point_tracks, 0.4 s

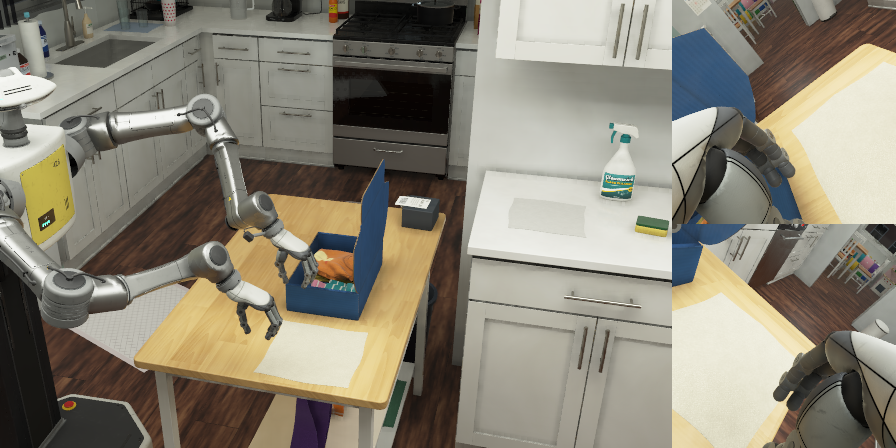R -195 265 1954, -1 89 45, 99 5 -9, 39, tips 14 23 134, 25 79 135, 6 79 135, -11 79 131. L -113 158 2155, 0 89 45, -97 -11 23, 39, tips 14 -23 134, 25 -78 135, 7 -78 135, -11 -79 131. Base. Camera 1245, 0 -89 -45
0: (255.8, 287.3, 1.900)
1: (246.1, 327.3, 1.957)
2: (269.3, 328.7, 1.952)
3: (0.014, 0.023, 0.134)
4: (0.025, 0.079, 0.135)
5: (0.006, 0.079, 0.135)
6: (-0.011, 0.079, 0.131)
10: (293.0, 241.9, 2.101)
11: (284.1, 278.5, 2.162)
12: (304.5, 281.3, 2.148)
13: (0.014, -0.023, 0.134)
14: (0.025, -0.078, 0.135)
15: (0.007, -0.078, 0.135)
16: (-0.011, -0.079, 0.131)
base: (0.000, 0.000, 0.000)

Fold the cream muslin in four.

0: (260.4, 298.2, 1.924)
1: (251.4, 336.4, 1.984)
2: (273.5, 339.8, 1.971)
10: (284.6, 259.2, 2.097)
11: (275.8, 295.4, 2.158)
12: (296.1, 298.4, 2.144)
13: (0.014, -0.022, 0.134)
16: (-0.011, -0.080, 0.131)
